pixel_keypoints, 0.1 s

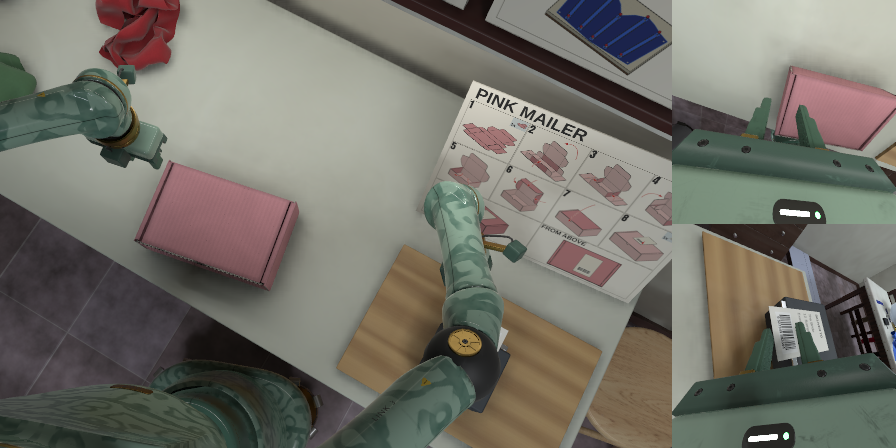R 245 161 1025, 30 89 33, -37 43 -82, 32. L -323 -112 1031, 0 24 97, 95 31 -8, 36. Base. Camera 1135, -1 -24 -97

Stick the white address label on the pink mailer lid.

R629548500647635489643648510 L284357500 B500500500
